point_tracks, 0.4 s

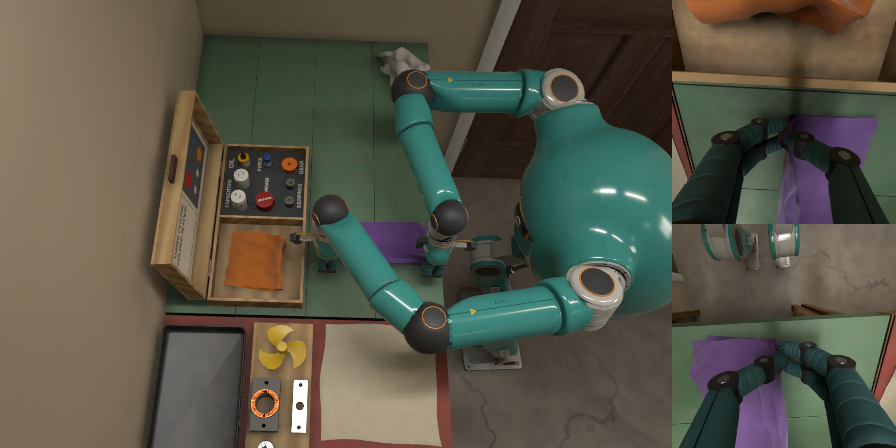R 215 94 1456, -4 45 89, -2 89 -45, 0, tips 0 -5 141, 12 5 144, -12 6 144. L -20 83 1451, -4 45 89, 2 -89 45, 0, tips 0 5 142, 12 -5 143, -12 -6 144. Base. Camera 2126, 4 -44 -90
0: (437.3, 241.4, 1.349)
1: (427.3, 259.4, 1.461)
2: (427.7, 267.4, 1.451)
3: (0.000, -0.005, 0.141)
4: (0.012, 0.005, 0.144)
5: (-0.012, 0.006, 0.144)
10: (327.7, 236.3, 1.344)
11: (326.3, 254.8, 1.455)
12: (326.1, 262.7, 1.446)
13: (0.000, 0.005, 0.142)
14: (0.012, -0.005, 0.143)
15: (-0.012, -0.006, 0.144)
base: (0.000, 0.000, 0.000)

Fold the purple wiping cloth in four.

0: (437.3, 242.9, 1.348)
1: (427.2, 260.9, 1.460)
2: (427.6, 268.9, 1.451)
3: (0.000, 0.004, 0.136)
4: (0.012, -0.002, 0.140)
5: (-0.012, -0.002, 0.140)
10: (327.5, 238.3, 1.343)
11: (326.0, 256.6, 1.455)
12: (325.8, 264.6, 1.446)
13: (0.000, -0.010, 0.134)
14: (0.012, 0.006, 0.139)
15: (-0.012, 0.007, 0.138)
